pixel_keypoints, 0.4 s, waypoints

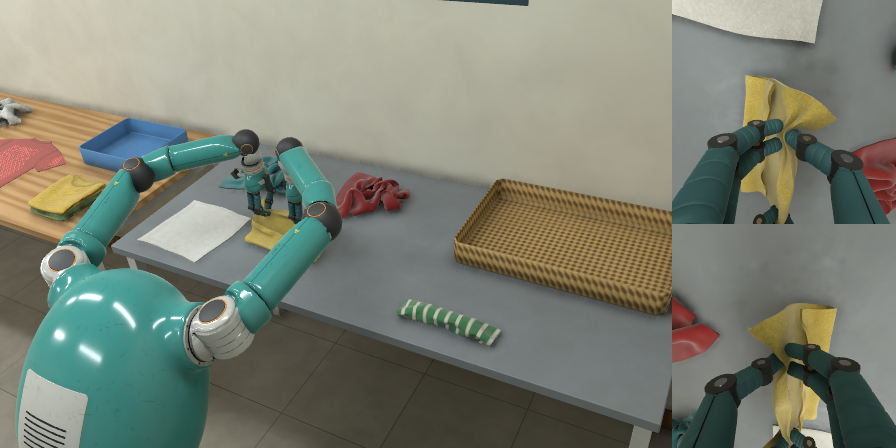R -84 -15 1900, 15 74 65, -48 63 -61, 0, tips 0 -8 143, 12 9 145, -12 9 145. L -203 -43 1963, 17 75 64, 48 -63 61, 1, tips 0 9 143, 12 -9 145, -12 -9 145. Base. Camera 1153, -10 -82 -56

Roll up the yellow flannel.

R453419472466463477463471477t500518490i500485493m500485493 L411406473425450476423455479t500480489i500515493m500514494 B500500500
